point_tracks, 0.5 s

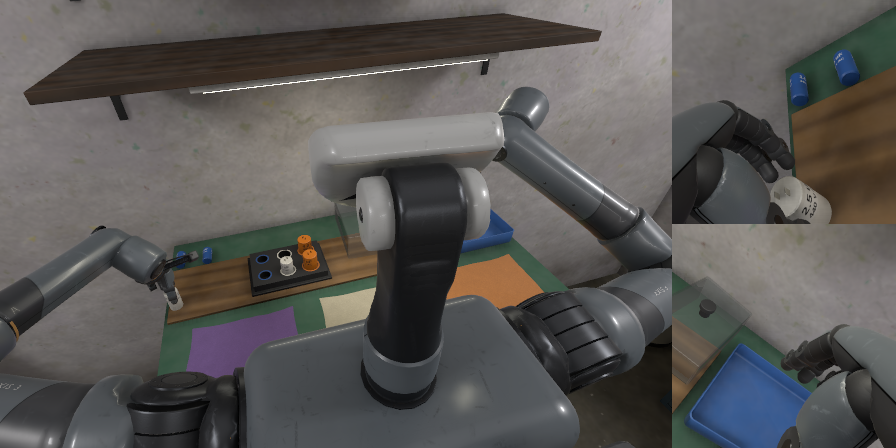R 284 -93 806, 4 80 60, -25 -58 78, 96, tips 17 -13 122, 29 106 124, 6 107 125, -18 107 121. L -413 167 880, 4 79 61, 56 49 -67, 44, tips 17 -18 124, 26 -78 125, 6 -78 125, -13 -40 66. Base. Camera 715, -4 -80 -61
0: (469.8, 132.1, 0.733)
1: (473.6, 195.3, 0.761)
2: (447.0, 170.4, 0.851)
3: (0.017, -0.013, 0.122)
4: (0.029, 0.106, 0.124)
5: (0.006, 0.107, 0.125)
6: (-0.018, 0.107, 0.121)
10: (152.1, 254.4, 0.807)
11: (172.3, 298.0, 0.858)
12: (166.0, 282.3, 0.901)
13: (0.017, -0.018, 0.124)
14: (0.026, -0.078, 0.125)
15: (0.006, -0.078, 0.125)
16: (-0.013, -0.040, 0.066)
base: (0.000, 0.000, 0.000)

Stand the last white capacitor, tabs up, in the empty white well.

0: (469.9, 132.1, 0.733)
1: (473.7, 195.4, 0.761)
2: (447.1, 170.4, 0.851)
10: (153.2, 256.4, 0.811)
11: (173.1, 299.4, 0.863)
12: (167.0, 284.4, 0.904)
13: (0.017, -0.019, 0.124)
14: (0.026, -0.074, 0.125)
15: (0.006, -0.075, 0.124)
